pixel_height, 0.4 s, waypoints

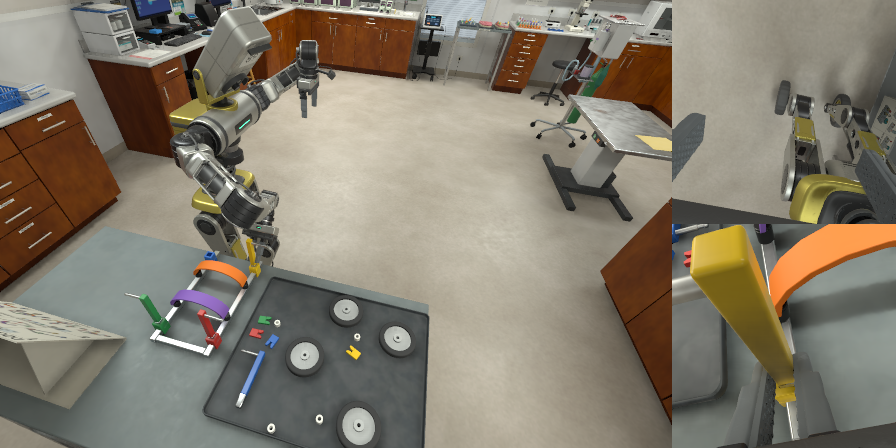R -242 812 701, -19 67 -72, -97 0 25, 15. L -82 496 1219, 0 100 0, -26 0 -97, 110. Base. Camera 883, 3 67 74, 100 -5 0

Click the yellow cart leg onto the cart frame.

R253257076503500499485 L309108388 B500500500
